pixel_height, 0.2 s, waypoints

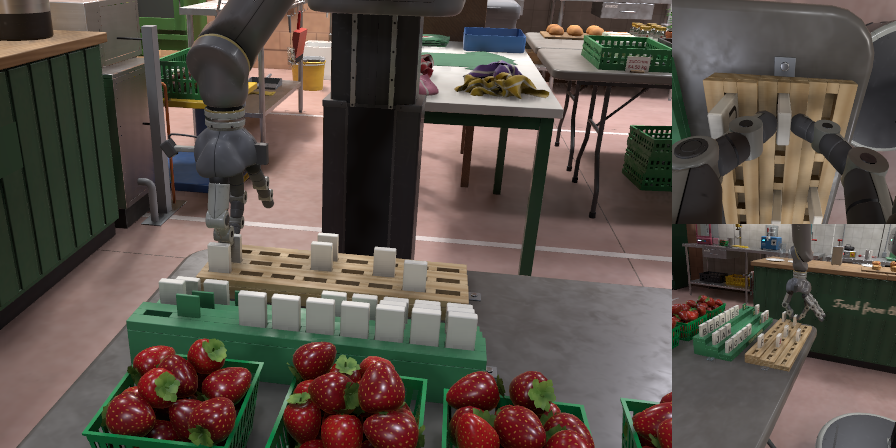R -163 428 982, 0 100 -1, 17 1 99, 10, tips 0 -18 176, 30 124 157, 0 15 179, -30 125 157. Base. Camera 500, 1 38 92, 100 -2 0

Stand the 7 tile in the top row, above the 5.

R229232072500500500490t500502500i500499501m500497499r500498502 B500500500
